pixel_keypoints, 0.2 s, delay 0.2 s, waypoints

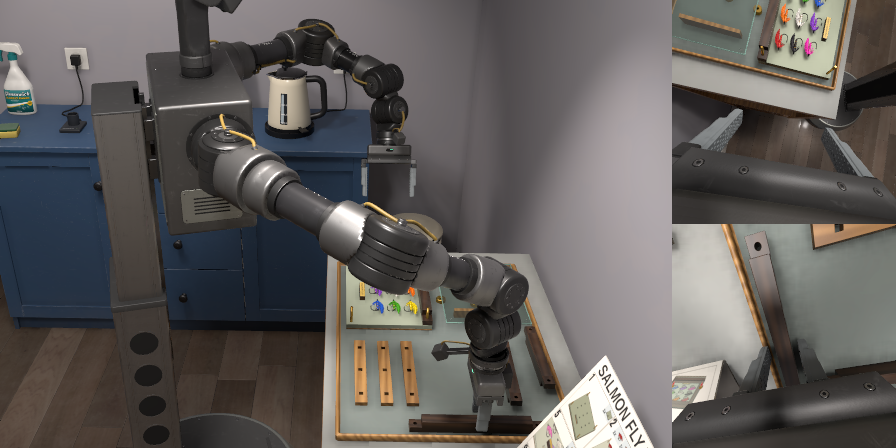R 267 354 1416, -1 88 48, 0 -48 88, 38. L 135 -82 1972, -1 100 4, -100 -1 0, 110. Base. Camera 1850, 1 -88 -48

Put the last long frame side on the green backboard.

R649711502642793514641781490 L552381500 B500500500
